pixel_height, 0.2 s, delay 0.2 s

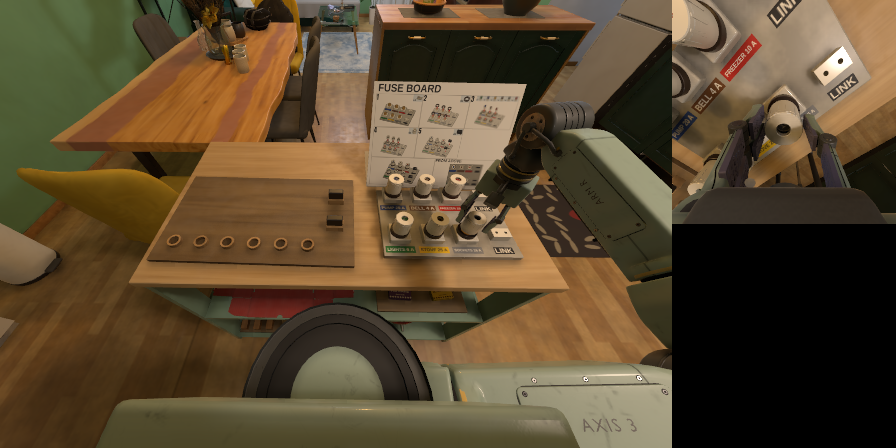R 347 444 344, 0 100 0, 73 0 -69, 50. Base. Head 1 53. Camera 538, 0 80 60, 100 0 0

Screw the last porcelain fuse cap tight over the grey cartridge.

R475219094500506500487 B500500500
